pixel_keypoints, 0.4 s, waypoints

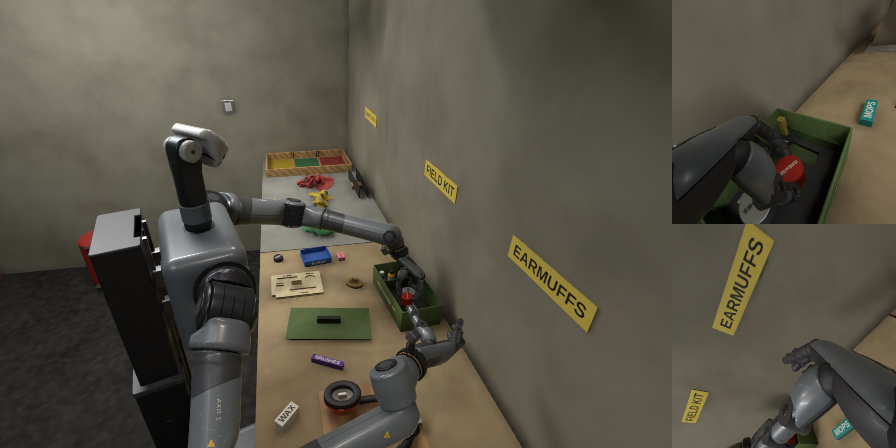R 226 217 851, 10 -51 85, 93 34 10, 96, tips 17 -13 122, 29 106 123, 6 107 125, -18 107 121. L 253 247 1288, -16 97 20, -93 -21 30, 21, tips 16 -18 123, 25 -68 125, 6 -45 64, -13 -42 57. Base. Camera 1709, -1 -88 -48

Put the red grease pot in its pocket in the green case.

R604704500t500500500i500500500r500500500 L578558504567606502575609506t504481497i498518494m500500500r500500500 B500500500
